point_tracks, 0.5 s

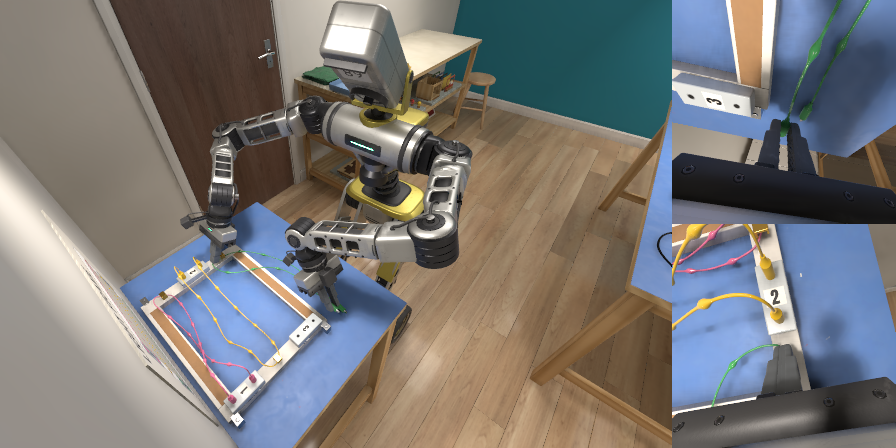R -359 102 902, -26 86 43, -75 -46 47, 0. L -10 202 772, 32 87 38, 69 -49 53, 10. Base. Camera 741, -1 -71 -71
0: (217.6, 222.4, 0.851)
1: (215.7, 259.2, 0.897)
2: (211.9, 255.7, 0.907)
10: (314.5, 264.3, 0.726)
11: (335.1, 299.0, 0.780)
12: (326.8, 306.6, 0.764)
base: (0.000, 0.000, 0.000)

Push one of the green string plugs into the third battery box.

0: (217.7, 222.3, 0.850)
1: (215.8, 259.2, 0.897)
2: (211.9, 255.7, 0.907)
10: (325.9, 267.1, 0.667)
11: (323.9, 301.5, 0.741)
12: (320.4, 307.3, 0.726)
